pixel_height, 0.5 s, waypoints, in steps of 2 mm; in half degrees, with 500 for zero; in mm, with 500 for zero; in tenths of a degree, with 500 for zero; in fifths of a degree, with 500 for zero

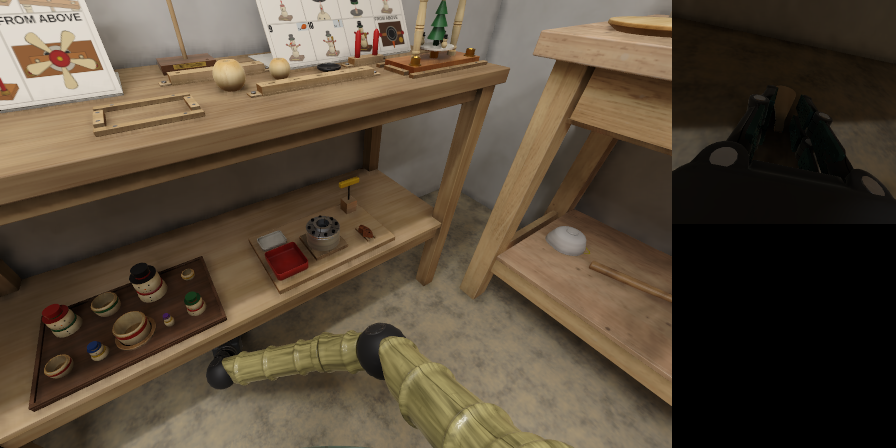R -370 965 573, -22 45 86, 97 0 25, 28. Base. Head 0 40. Camera 996, 0 64 76, 100 0 0

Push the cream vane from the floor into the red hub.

R231326015500500500480 B500500500
